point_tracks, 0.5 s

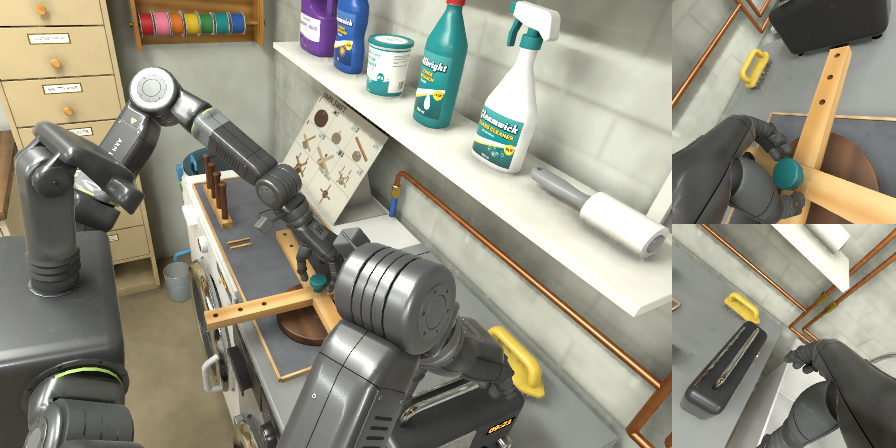R 116 186 504, -8 82 57, 89 -19 41, 96, tips 15 -12 123, 21 106 124, 4 106 125, -13 107 122, -28 104 102. L -38 120 960, -9 82 56, -94 -26 23, 45, tips 15 -17 124, 24 -77 125, 6 -77 125, -10 -40 66, -22 -39 59. Base. Camera 762, 8 -82 -57
0: (463.9, 312.8, 0.436)
1: (394.5, 406.8, 0.481)
2: (477.3, 371.4, 0.528)
3: (0.015, -0.012, 0.123)
4: (0.021, 0.106, 0.124)
5: (0.004, 0.106, 0.125)
6: (-0.013, 0.107, 0.122)
7: (-0.028, 0.104, 0.102)
10: (321.4, 233.9, 0.893)
11: (303.3, 274.9, 0.968)
12: (331.4, 283.7, 0.953)
13: (0.015, -0.017, 0.124)
14: (0.024, -0.077, 0.125)
15: (0.006, -0.077, 0.125)
16: (-0.010, -0.040, 0.066)
17: (-0.022, -0.039, 0.059)
base: (0.000, 0.000, 0.000)

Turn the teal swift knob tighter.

0: (464.0, 312.8, 0.436)
1: (394.6, 406.9, 0.481)
2: (477.4, 371.4, 0.528)
10: (320.4, 233.1, 0.895)
11: (302.9, 281.9, 0.950)
12: (331.0, 275.2, 0.974)
17: (-0.021, -0.039, 0.060)
